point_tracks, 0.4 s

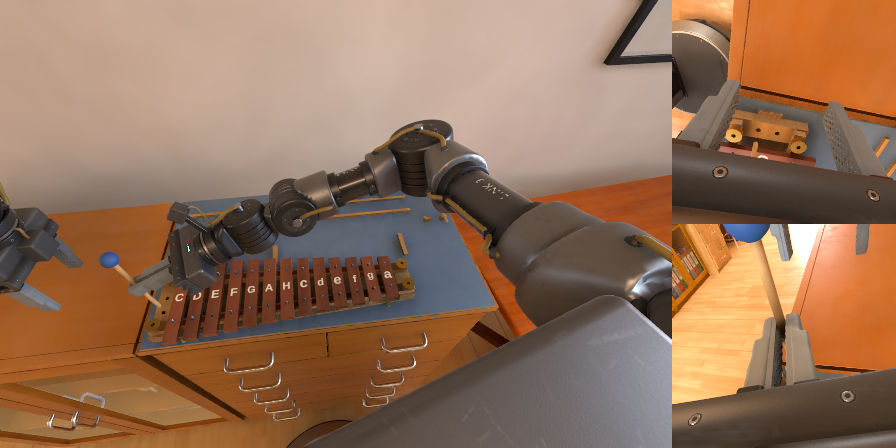R -328 103 488, -88 47 -7, -42 -69 59, 5. L -450 95 478, 0 65 76, -13 -75 65, 70. Base. Camera 1522, 0 -65 -76
0: (204.0, 250.1, 0.497)
1: (138.6, 290.8, 0.480)
2: (138.2, 278.4, 0.495)
10: (-4.6, 236.0, 0.387)
11: (72.3, 258.6, 0.507)
12: (45.6, 307.2, 0.449)
base: (0.000, 0.000, 0.000)

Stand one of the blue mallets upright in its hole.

0: (205.5, 256.5, 0.509)
1: (141.6, 294.9, 0.494)
2: (141.3, 285.2, 0.506)
10: (-4.5, 235.9, 0.387)
11: (72.4, 258.5, 0.507)
12: (45.8, 307.1, 0.449)
